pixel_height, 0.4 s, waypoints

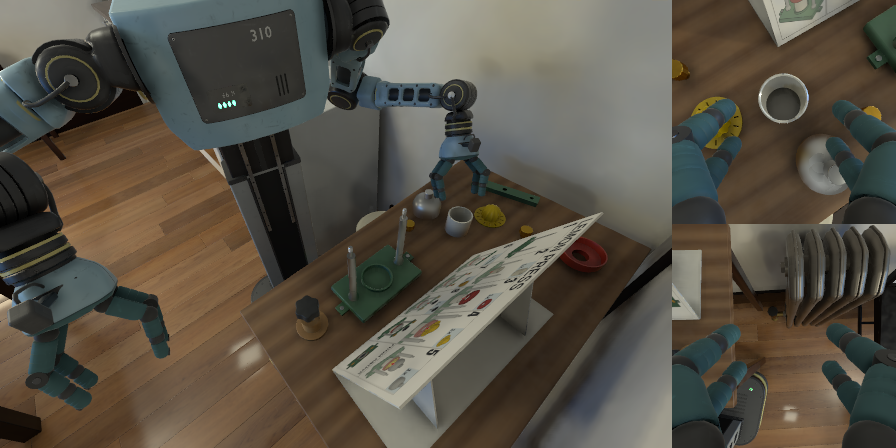R -280 359 128, 29 86 -41, -81 0 -59, 69, tips 19 -43 131, 19 42 131, -19 43 131, -19 -42 131. L 263 522 573, 5 85 -53, -100 0 -9, 78, tips 19 47 131, 19 -47 131, -19 -47 131, -19 47 131. Base. Camera 620, -5 73 68, 100 7 0

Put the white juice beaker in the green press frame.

R122362260501500500499t500500500i500501500m500500500r500499500 L458199079500500500488t500493500i500506500m500506500r500494500 B500500500
